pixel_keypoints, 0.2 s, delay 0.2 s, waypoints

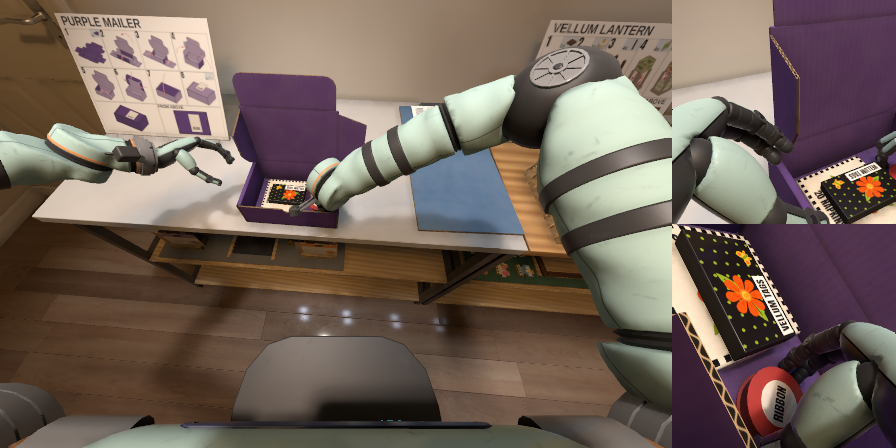R -47 -56 591, 0 51 86, -29 -82 48, 59, tips 13 4 104, 17 76 105, 3 76 105. L -244 -118 483, 70 44 57, -18 87 -45, 50, tips 12 -8 105, 17 -71 105, 3 -71 105. Base. Head 0 49. Camera 1297, 0 -51 -86

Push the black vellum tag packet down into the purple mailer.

R478418501486489493477447508t500491500i500508500m501507500 L323362501381434504392401497t500500500i500501500m500500500 B500500500 E498499
